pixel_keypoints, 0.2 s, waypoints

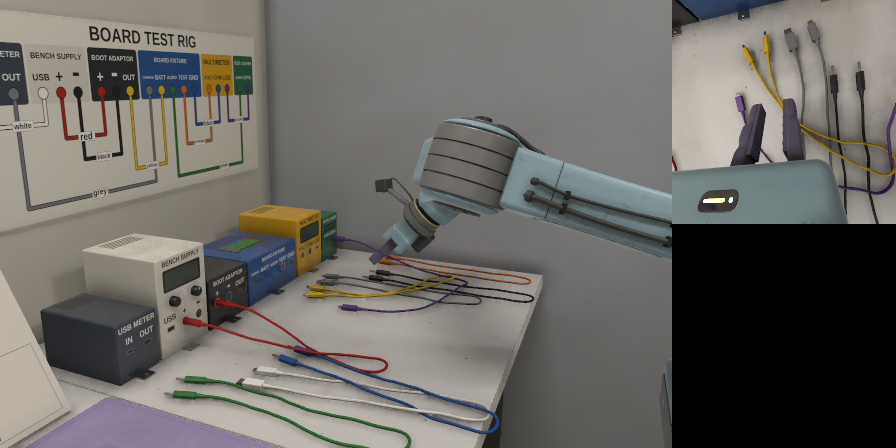R 83 54 1071, -65 62 43, 37 -23 90, 22. Base. Camera 393, 0 -97 -24

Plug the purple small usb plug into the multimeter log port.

R600490447547560453555549454 B500500500
